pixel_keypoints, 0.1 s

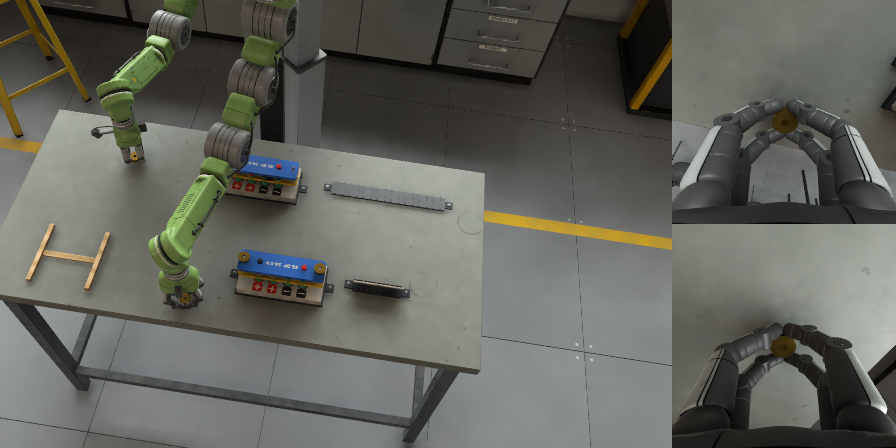R -577 -194 1886, -6 53 85, -29 -82 49, 0, tips 19 -8 145, 18 7 144, -18 6 145, -18 -8 145. L -381 189 1658, -7 53 84, 99 -8 13, 3, tips 19 10 145, 18 -9 145, -18 -6 145, -18 8 145. Base. Camera 1548, 6 -53 -84

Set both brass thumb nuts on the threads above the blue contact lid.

R289346485298392486297384486t500504498i500492497m500492496r500508497 L341567483351601484345602485t500494498i500508497m500507497r500493497 B500500500
